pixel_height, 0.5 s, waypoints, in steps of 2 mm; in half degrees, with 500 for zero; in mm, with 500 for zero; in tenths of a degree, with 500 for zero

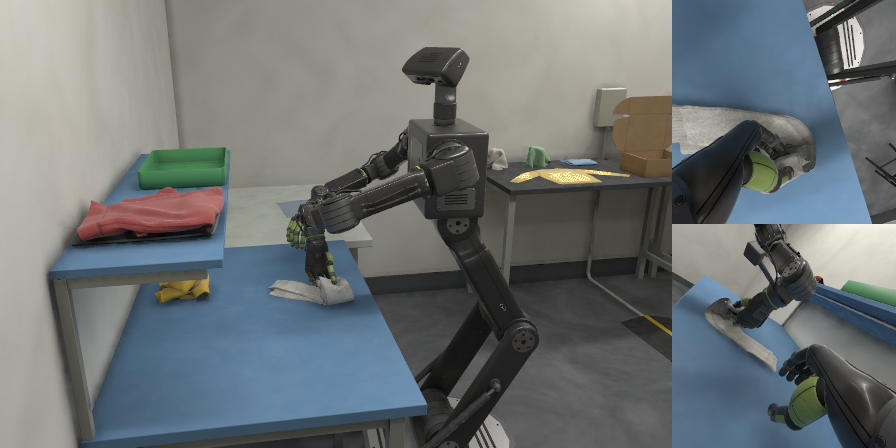R -116 683 1828, -18 87 -45, -30 -49 -82, 42, tips 15 18 125, 21 75 125, 4 76 125, -13 76 122, -28 78 110. L -17 695 1556, 35 38 -86, 15 -93 -35, 4, tips 14 -38 124, 21 -57 126, 4 -57 125, -13 -52 122, -27 -53 110. Base. Camera 1574, 0 31 95, 100 1 0

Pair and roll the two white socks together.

R303245446500500500499t500500500i500500500m500500500r500500500l500500500 L330282436500500500496t501498499i500503499m501502500r500500500l500501500
